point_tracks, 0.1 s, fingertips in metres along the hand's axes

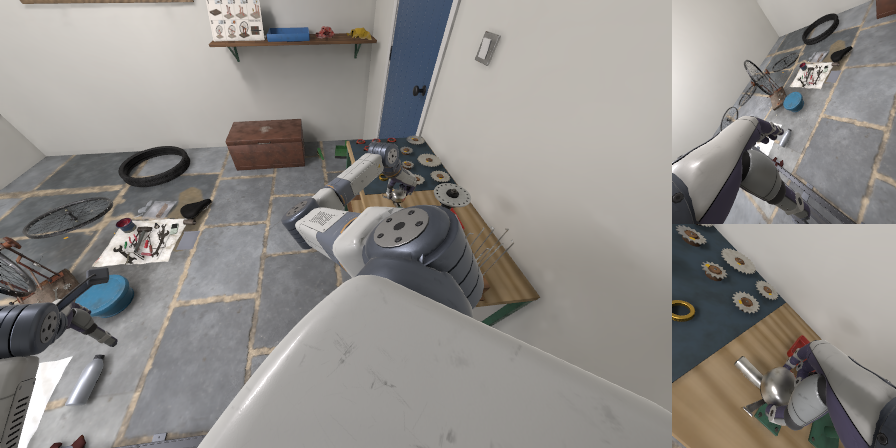R 235 -111 846, 0 67 75, 95 -22 20, 33, tips 16 14 124, 15 81 126, 6 44 68, -10 40 60, -21 39 55. L -526 226 491, 0 66 75, 88 36 -32, 96, tips 15 12 123, 21 -106 124, 4 -106 125, -13 -107 122, -28 -104 102. Base. Head -61 49. Camera 662, 0 -66 -75
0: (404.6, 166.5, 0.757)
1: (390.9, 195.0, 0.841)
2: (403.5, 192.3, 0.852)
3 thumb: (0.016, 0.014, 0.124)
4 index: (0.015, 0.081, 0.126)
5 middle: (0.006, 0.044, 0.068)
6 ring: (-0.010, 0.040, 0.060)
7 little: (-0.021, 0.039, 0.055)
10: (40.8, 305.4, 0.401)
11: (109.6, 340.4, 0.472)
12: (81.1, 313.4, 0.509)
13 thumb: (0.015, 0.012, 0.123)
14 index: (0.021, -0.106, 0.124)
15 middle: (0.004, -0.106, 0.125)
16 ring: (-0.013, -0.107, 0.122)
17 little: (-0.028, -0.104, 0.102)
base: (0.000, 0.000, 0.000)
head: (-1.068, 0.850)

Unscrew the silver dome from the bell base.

0: (404.9, 166.6, 0.757)
1: (394.4, 196.0, 0.838)
2: (400.2, 191.2, 0.856)
3 thumb: (0.014, 0.024, 0.123)
4 index: (0.016, 0.069, 0.124)
5 middle: (0.006, 0.044, 0.066)
6 ring: (-0.010, 0.040, 0.058)
7 little: (-0.021, 0.039, 0.053)
10: (41.0, 305.5, 0.401)
11: (109.7, 340.5, 0.472)
12: (81.3, 313.6, 0.509)
head: (-1.067, 0.850)
